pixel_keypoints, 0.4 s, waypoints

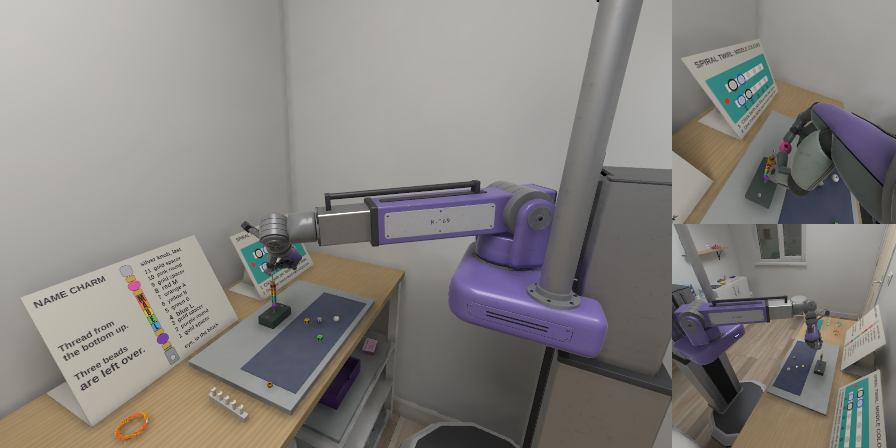R -180 137 930, -37 80 47, 46 -27 84, 1, tips 18 32 104, 18 61 104, 7 34 82, -8 30 74, -17 32 66. Camera 1398, 0 -95 -30

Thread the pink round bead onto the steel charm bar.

R448521514434570513436568505t500501499i500498499m500501501r500500500l500500501
